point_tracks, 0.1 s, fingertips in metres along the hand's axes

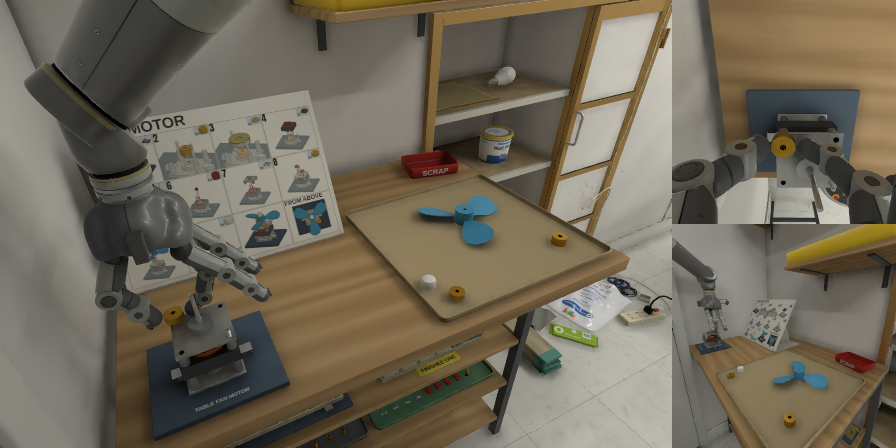R -218 111 542, 5 84 55, 93 -24 28, 28, tips 0 -27 175, 30 118 163, 0 24 178, -30 116 164. Base. Camera 488, -5 -84 -55
0: (142.6, 231.7, 0.476)
1: (151.8, 311.8, 0.535)
2: (189.1, 301.0, 0.548)
3 thumb: (0.000, -0.027, 0.175)
4 index: (0.030, 0.118, 0.163)
5 middle: (0.000, 0.024, 0.178)
6 ring: (-0.030, 0.116, 0.164)
base: (0.000, 0.000, 0.000)

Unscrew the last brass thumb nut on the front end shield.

0: (142.1, 232.3, 0.476)
1: (151.0, 312.5, 0.535)
2: (189.2, 301.4, 0.548)
4 index: (0.030, 0.124, 0.158)
5 middle: (0.000, 0.025, 0.178)
6 ring: (-0.030, 0.123, 0.158)
